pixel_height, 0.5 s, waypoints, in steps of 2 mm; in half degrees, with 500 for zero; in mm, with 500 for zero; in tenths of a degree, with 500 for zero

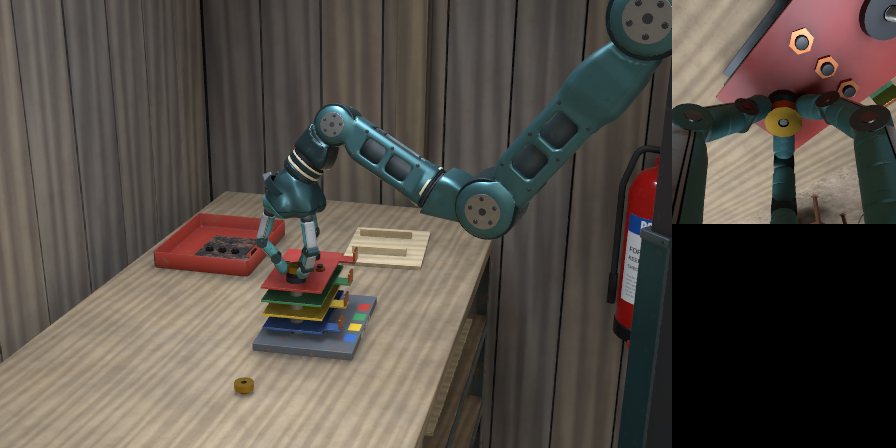R -67 573 1385, 0 100 -1, 100 0 0, 23, tips 0 -20 151, 17 10 152, -17 10 152. Base. Camera 1555, 0 34 94, 100 0 0

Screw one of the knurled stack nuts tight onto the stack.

R295264492501455501505t500497500i501501500m498502500 B500500500
